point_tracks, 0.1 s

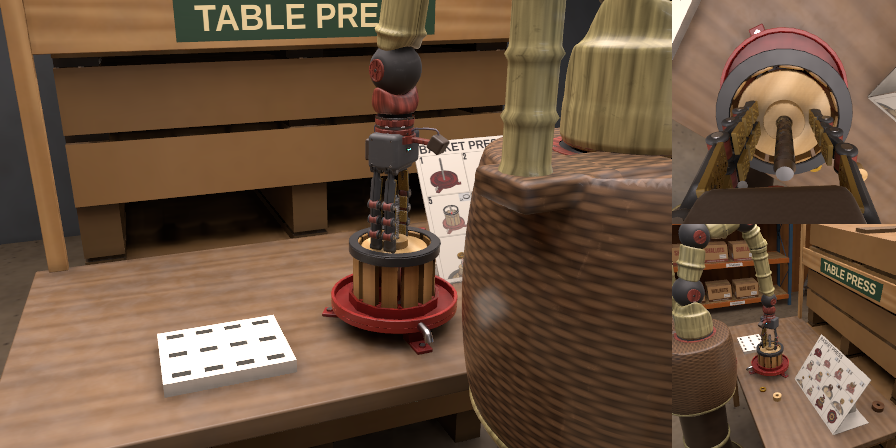R 99 16 1067, 2 94 33, 53 -29 80, 59. Base. Camera 526, -2 -95 -32
0: (393.0, 164.7, 1.028)
1: (381.1, 239.2, 1.035)
2: (402.0, 225.7, 1.098)
base: (0.000, 0.000, 0.000)

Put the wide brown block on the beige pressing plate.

0: (393.2, 164.6, 1.027)
1: (380.7, 239.4, 1.034)
2: (402.5, 225.4, 1.099)
